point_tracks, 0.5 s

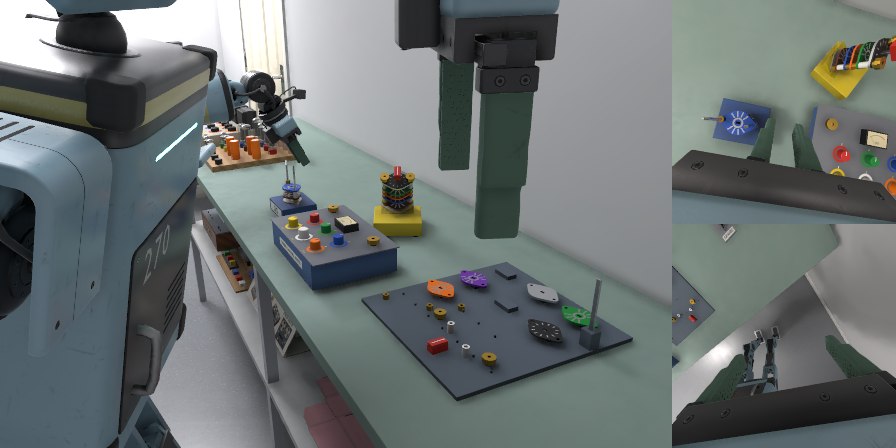R 82 -28 340, 4 93 37, -2 38 -93, 110. L -85 -162 1406, 46 74 48, 39 32 -86, 25. Base. Camera 547, -4 -93 -37
0: (481.8, -43.7, 0.295)
1: (452.1, 149.3, 0.400)
2: (498.2, 216.5, 0.280)
10: (276.0, 117.4, 1.348)
11: (303.9, 159.8, 1.387)
12: (297.8, 155.7, 1.426)
base: (0.000, 0.000, 0.000)

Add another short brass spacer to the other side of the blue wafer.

0: (482.9, -42.3, 0.295)
1: (452.8, 150.1, 0.401)
2: (499.1, 217.6, 0.280)
10: (308.9, 128.5, 1.263)
11: (335.1, 175.1, 1.300)
12: (327.6, 170.4, 1.339)
